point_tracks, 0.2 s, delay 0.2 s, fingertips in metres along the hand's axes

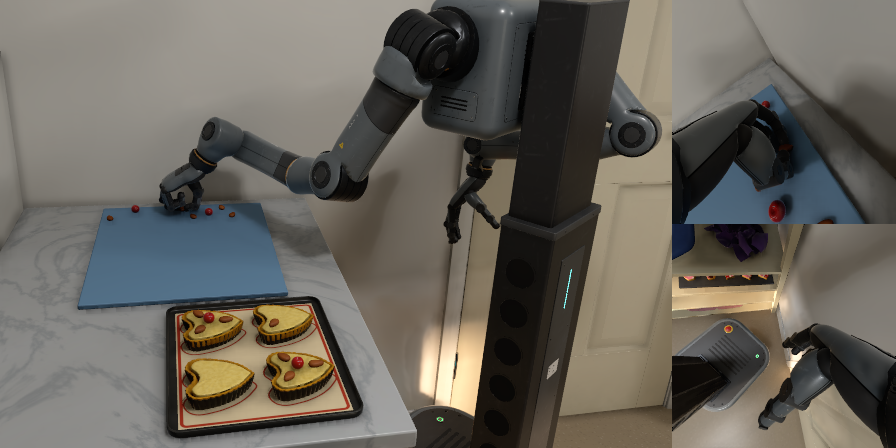R 340 18 1697, 34 94 -3, -77 30 56, 96, tips 17 -13 122, 29 106 123, 6 107 125, -18 107 121. L -363 -29 1617, -1 86 51, 99 -7 13, 0, tips 17 -33 107, 25 -56 109, 6 -44 68, -13 -40 60. Base. Camera 1432, 4 -92 -38
0: (455.8, 184.5, 1.701)
1: (493.7, 223.2, 1.664)
2: (452.1, 236.8, 1.729)
3 thumb: (0.017, -0.013, 0.122)
4 index: (0.029, 0.106, 0.123)
5 middle: (0.006, 0.107, 0.125)
6 ring: (-0.018, 0.107, 0.121)
10: (175.3, 164.5, 1.556)
11: (185.1, 210.4, 1.618)
12: (176.2, 210.9, 1.616)
13 thumb: (0.017, -0.033, 0.107)
14 index: (0.025, -0.056, 0.109)
15 middle: (0.006, -0.044, 0.068)
16 ring: (-0.013, -0.040, 0.060)
base: (0.000, 0.000, 0.000)

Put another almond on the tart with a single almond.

0: (455.8, 184.5, 1.701)
1: (493.6, 223.2, 1.664)
2: (452.1, 236.8, 1.729)
10: (173.6, 151.7, 1.536)
11: (183.5, 198.6, 1.598)
12: (174.7, 199.2, 1.595)
13 thumb: (0.018, -0.036, 0.106)
14 index: (0.025, -0.052, 0.107)
15 middle: (0.006, -0.045, 0.066)
16 ring: (-0.013, -0.041, 0.059)
